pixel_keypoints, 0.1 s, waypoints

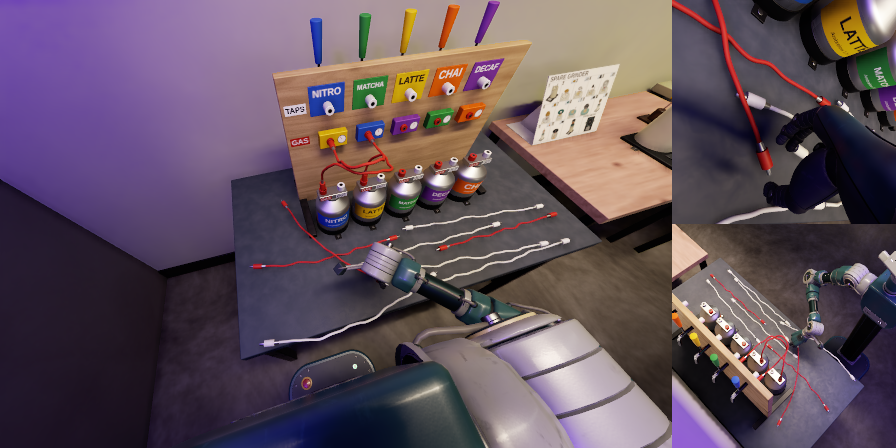R 142 163 693, 27 74 62, 5 -65 76, 46, tips 15 16 124, 24 77 126, 6 77 126, -10 40 66, -21 39 59. Base. Head -16 56. Camera 720, 0 -56 -83

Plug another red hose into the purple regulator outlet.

R541540494544594500545562504t500500500i500499500r500500500l500500500 B501500501
